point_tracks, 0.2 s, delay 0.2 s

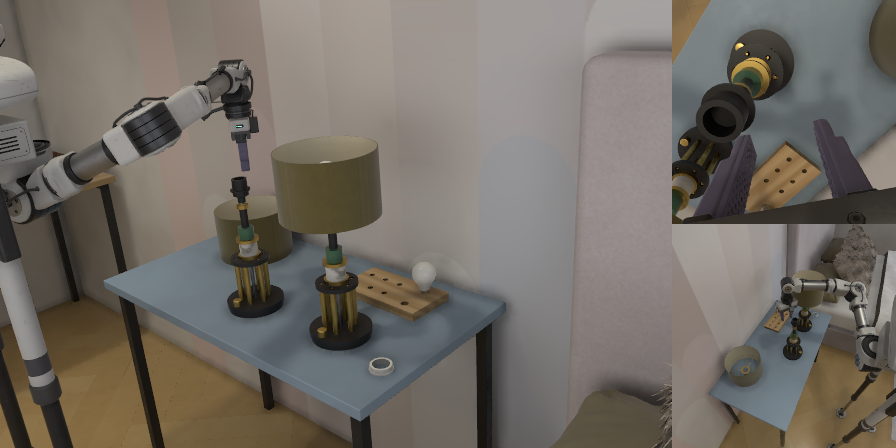R -229 -153 1674, 8 93 35, -15 -34 93, 46. Base. Camera 802, -8 -93 -35
0: (237.6, 115.3, 1.632)
1: (244.3, 165.8, 1.643)
2: (243.9, 159.1, 1.705)
base: (0.000, 0.000, 0.000)

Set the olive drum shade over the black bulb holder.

0: (247.5, 125.2, 1.726)
1: (254.8, 174.6, 1.723)
2: (252.4, 164.5, 1.816)
